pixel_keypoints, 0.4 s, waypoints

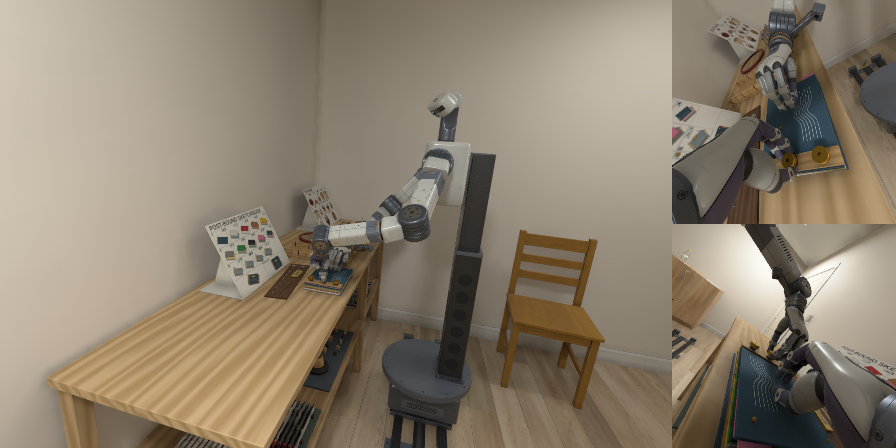R -4 197 1423, -37 85 -39, -33 -51 -80, 8, tips 16 39 122, 24 61 125, 7 61 125, -10 40 66, -21 39 59. L -51 212 1310, -6 97 24, 5 24 -97, 15, tips 15 -31 125, 24 -62 126, 6 -60 125, -10 -43 56, -22 -42 51. Base. Camera 590, 5 -97 -25

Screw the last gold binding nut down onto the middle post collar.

R507534503500575514495566494t498464504i500500500m500500500r500501500l500500500 L488536501484580509488578493t502487496i498510496m500504498r500500500l501501501 B500500500
